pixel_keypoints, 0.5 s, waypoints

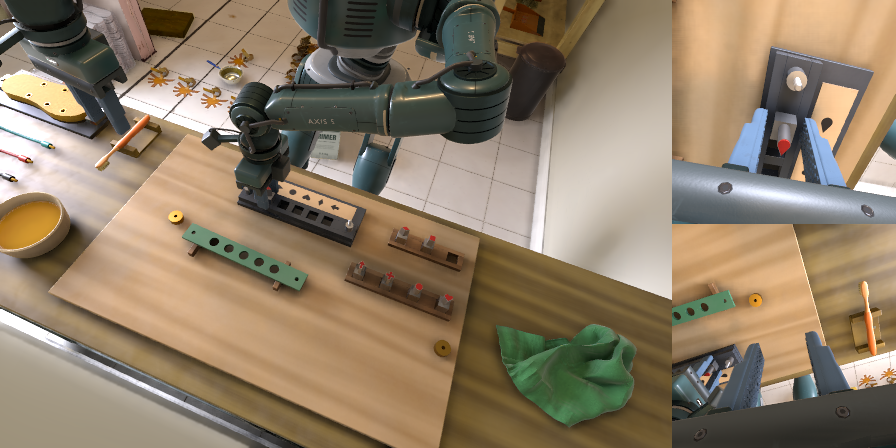R -338 -157 542, -8 53 84, -88 -43 19, 40. L -133 -57 716, -7 54 84, 37 -77 52, 32. Base. Camera 1486, 8 -53 -84

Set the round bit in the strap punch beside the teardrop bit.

R228226500288352500257330500 L436361395449421412436452409 B500500500
